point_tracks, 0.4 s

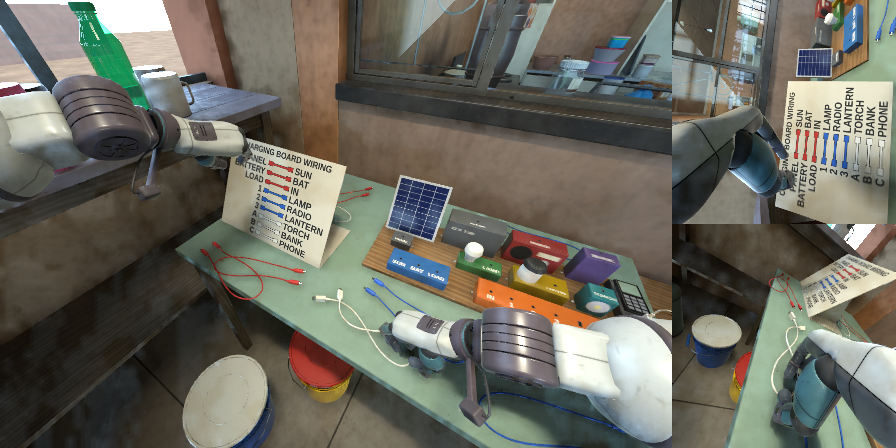R 150 286 531, 0 75 66, -68 -48 55, 9, tips 24 38 134, 26 79 135, 9 55 89. L -247 -149 576, -20 6 98, -91 36 -21, 11, tips 21 -36 153, 23 -80 155, 9 -54 93. Base. Camera 573, 0 -75 -66
0: (416.2, 328.6, 0.452)
1: (409.9, 359.8, 0.523)
2: (398.6, 349.3, 0.539)
3: (0.024, 0.038, 0.134)
4: (0.026, 0.079, 0.135)
5: (0.009, 0.055, 0.089)
10: (216.1, 139.5, 0.458)
11: (223.7, 161.6, 0.573)
12: (236.7, 157.6, 0.579)
13: (0.021, -0.036, 0.153)
14: (0.023, -0.080, 0.155)
15: (0.009, -0.054, 0.093)
base: (0.000, 0.000, 0.000)

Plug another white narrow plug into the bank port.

0: (420.7, 319.5, 0.431)
1: (414.0, 353.8, 0.502)
2: (401.1, 342.1, 0.519)
3: (0.024, 0.036, 0.133)
4: (0.026, 0.081, 0.135)
5: (0.009, 0.054, 0.093)
